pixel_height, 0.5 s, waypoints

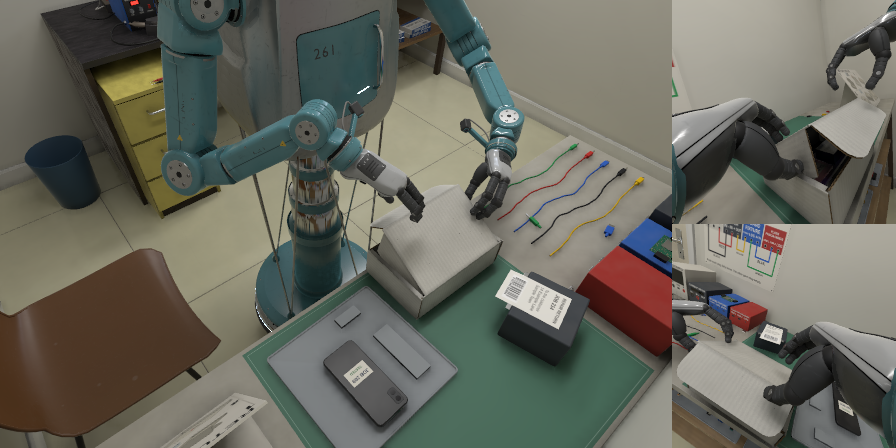R 122 569 583, 42 90 15, 66 -19 -73, 50, tips 15 14 124, 21 79 125, 4 79 125. L 279 644 653, -55 67 -49, -16 49 85, 44, tips 15 -17 124, 21 -76 125, 4 -76 125. Base. Camera 749, 0 73 68, 100 0 0

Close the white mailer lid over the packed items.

R421203146491513515501t500500500i500500500m500500500 L473206106501503497498t500500500i500501500m500504499
